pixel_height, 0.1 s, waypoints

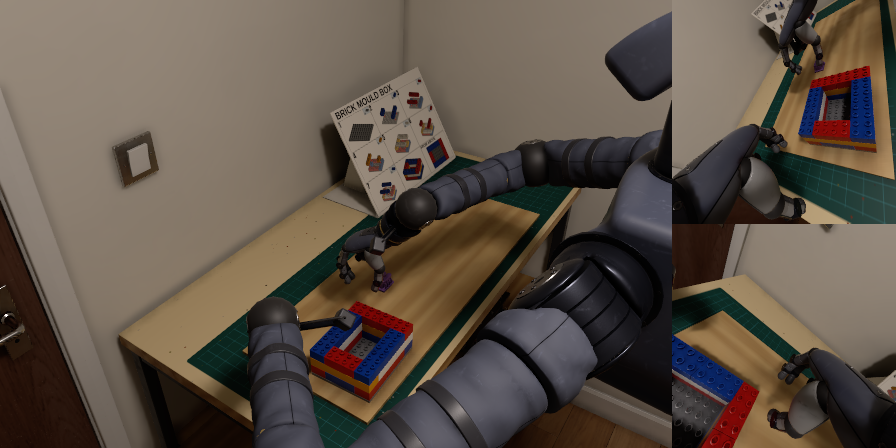R 22 746 927, -1 100 0, -83 -1 56, 44, tips 15 17 124, 23 75 125, 7 76 125, -10 40 63, -22 40 57. L -105 746 706, 0 100 0, 13 0 -99, 76, tips 15 -1 124, 24 -92 126, 6 -92 125, -10 -40 66, -22 -39 60. Camera 852, -2 55 84, 100 4 0

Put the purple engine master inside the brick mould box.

R380265064500499499501i500500500m500500500r500500503l500501501 L291364106500500500499t500500500i500500500m501500500r500500499l500500499
